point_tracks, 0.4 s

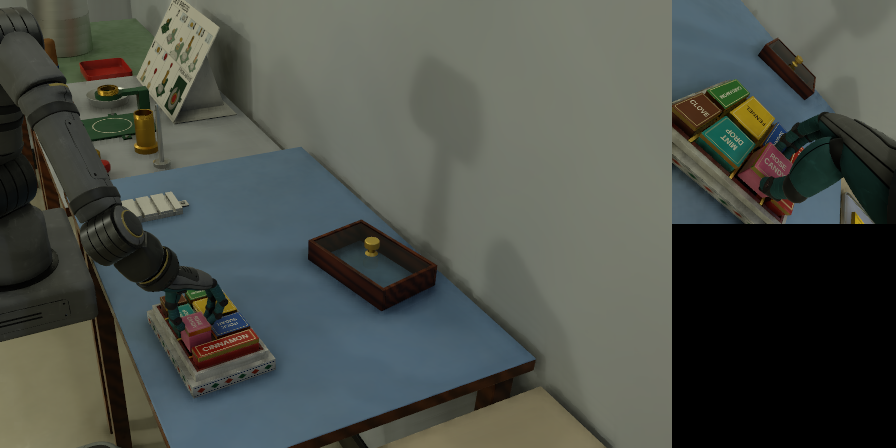R -211 144 1116, -3 85 52, 86 -24 45, 31, tips 13 17 104, 20 61 106, 6 61 105. Base. Camera 771, 3 -87 -50
0: (189.0, 252.4, 1.054)
1: (178.1, 324.1, 1.104)
2: (210.4, 314.0, 1.127)
3: (0.013, 0.017, 0.104)
4: (0.020, 0.061, 0.106)
5: (0.006, 0.061, 0.105)
base: (0.000, 0.000, 0.000)

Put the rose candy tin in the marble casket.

0: (190.1, 261.3, 1.061)
1: (183.9, 330.6, 1.115)
2: (206.5, 323.3, 1.131)
3: (0.014, 0.031, 0.101)
4: (0.019, 0.053, 0.104)
5: (0.005, 0.054, 0.103)
